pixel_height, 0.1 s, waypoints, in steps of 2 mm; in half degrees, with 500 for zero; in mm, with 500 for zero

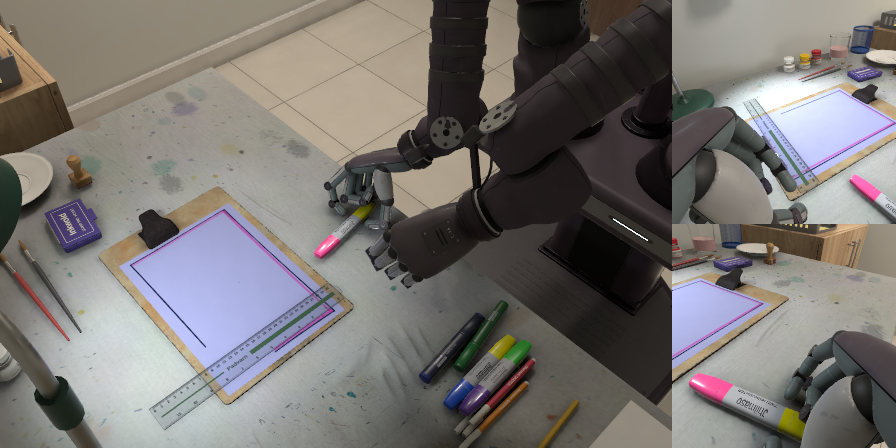R 32 785 720, -28 86 -44, -84 0 54, 22, tips 17 15 122, 15 68 122, 7 36 71, -9 34 63, -23 34 55. L 76 668 564, -28 86 43, 86 2 51, 2, tips 15 -28 140, 15 -55 141, 7 -35 80, -9 -32 70, -22 -32 63. Camera 1523, 0 74 68, 100 0 0

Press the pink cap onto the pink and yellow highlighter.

R353207388499500500501t498500500i499500500m500499508r500499506l500498506 L402259426500469501501t500501500i499499500m500500500r500500500l500500500
